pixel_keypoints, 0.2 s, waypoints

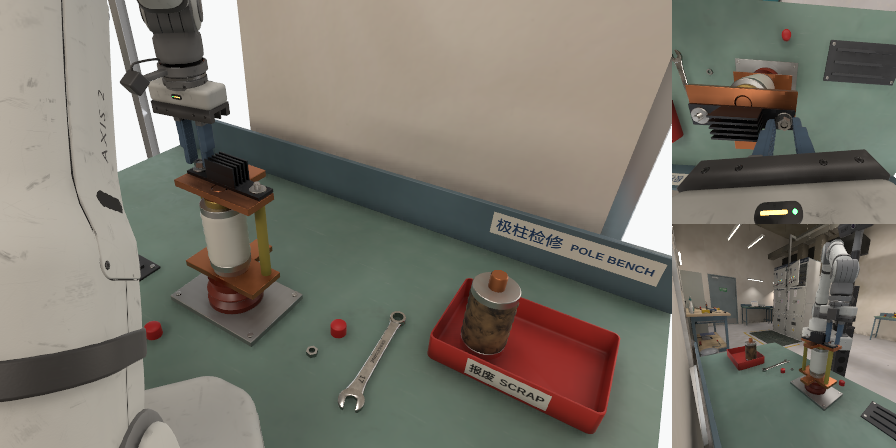R -221 -109 744, 0 83 56, -91 -24 35, 24. Base. Camera 594, 0 -83 -56

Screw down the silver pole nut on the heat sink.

R350289500369401506359397494
